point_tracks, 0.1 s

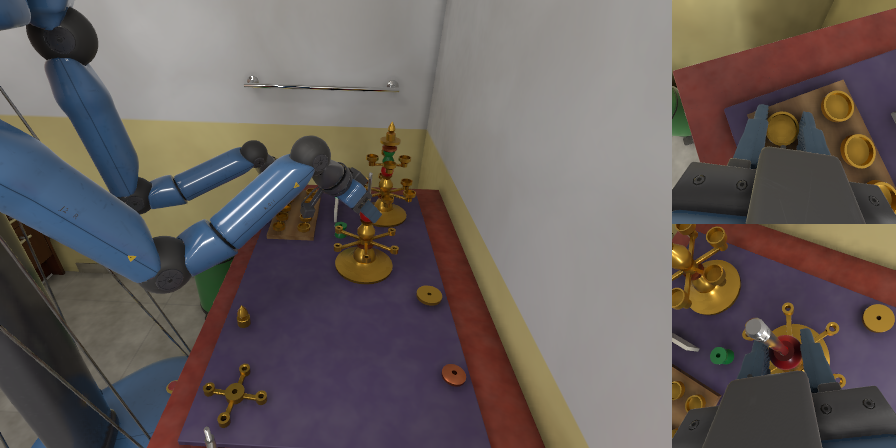R 75 -29 844, 55 44 71, 55 46 -70, 36. L -148 -119 1208, 35 33 88, 84 31 -45, 35. Base. Camera 596, 2 -84 -54
0: (339.4, 183.5, 0.758)
1: (360.3, 205.1, 0.863)
2: (375.1, 215.7, 0.824)
10: (271.8, 170.2, 1.102)
11: (296.6, 189.2, 1.195)
12: (283.5, 184.8, 1.220)
base: (0.000, 0.000, 0.000)

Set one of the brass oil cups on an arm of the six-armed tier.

0: (339.2, 184.3, 0.758)
1: (358.6, 204.8, 0.867)
2: (376.4, 217.6, 0.821)
10: (271.7, 170.3, 1.102)
11: (292.3, 187.8, 1.203)
12: (287.5, 186.2, 1.212)
